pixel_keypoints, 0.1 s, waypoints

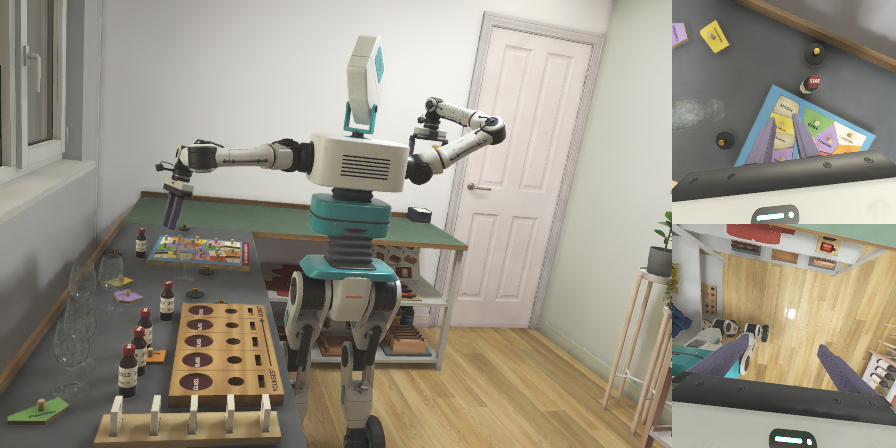R 369 -233 2118, -13 97 22, 96 7 27, 128. L -603 3 1829, -27 96 7, -70 -24 67, 31. Base. Camera 614, 13 -97 -22

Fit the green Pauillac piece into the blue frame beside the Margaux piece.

R591373500 L334435488325481491334486494
